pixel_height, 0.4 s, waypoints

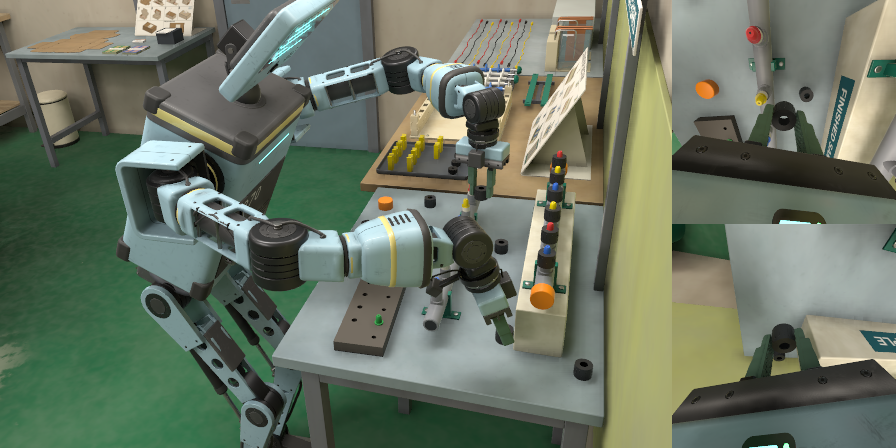R 242 767 916, 34 94 1, -5 1 100, 30. L 284 705 1348, 1 100 0, 84 0 -55, 30. Base. Camera 855, -4 49 87, 100 8 0

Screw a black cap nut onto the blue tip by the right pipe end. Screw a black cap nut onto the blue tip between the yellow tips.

R480298135500478501490 L461195166499450500490
